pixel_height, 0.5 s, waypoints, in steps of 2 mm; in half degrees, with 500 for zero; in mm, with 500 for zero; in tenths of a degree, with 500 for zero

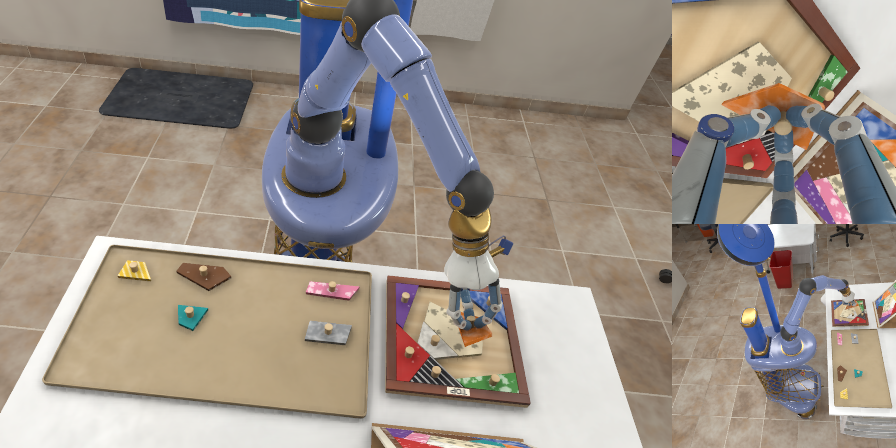R 305 786 541, 20 92 -33, 6 -35 -94, 8, tips 0 -12 146, 10 5 146, -11 6 146. Base. Camera 1788, 5 72 70, 100 -7 0

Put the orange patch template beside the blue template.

R500323486540528518492t500512494i485491491m514492492 B500500500
